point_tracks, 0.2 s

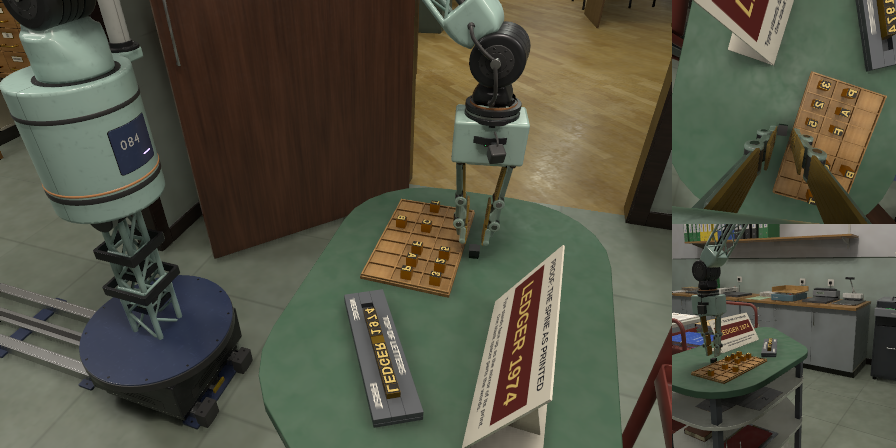R 271 12 986, 4 82 57, -98 -9 20, 30. Camera 647, -6 -82 -57
0: (481.7, 175.2, 0.918)
1: (487.2, 230.4, 0.981)
2: (460.9, 228.0, 0.991)

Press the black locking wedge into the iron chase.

0: (482.0, 177.2, 0.922)
1: (488.5, 231.7, 0.985)
2: (462.3, 229.5, 0.995)
